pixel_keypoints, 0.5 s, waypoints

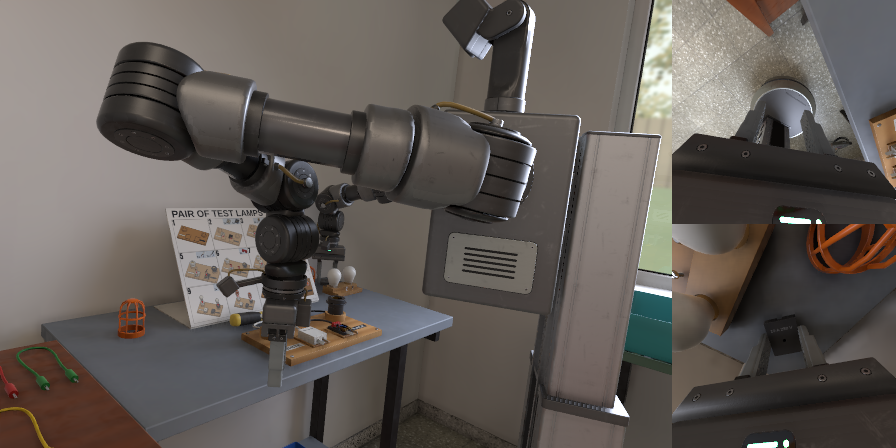R -35 193 1578, -9 99 12, -99 -8 -10, 39. L -92 227 710, -9 99 12, -3 -13 99, 50. Base. Camera 403, 9 -99 -12

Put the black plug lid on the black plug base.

R493510491497561495484560487 L446604500442701500438731500 B500500500
